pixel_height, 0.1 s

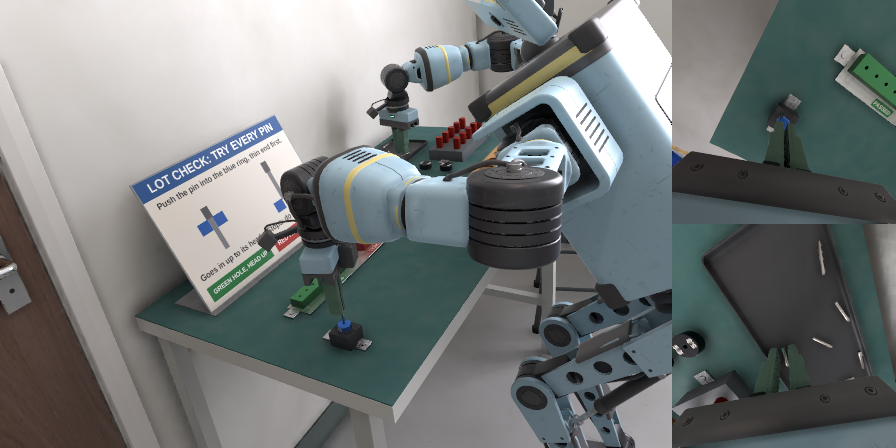R 108 548 1557, -1 100 1, -67 -1 74, 13. L -79 502 739, 1 100 0, 23 0 97, 3. Base. Camera 575, -7 44 90, 99 16 0

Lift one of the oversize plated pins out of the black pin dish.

R401151018 L336306068500500500497 B500500500
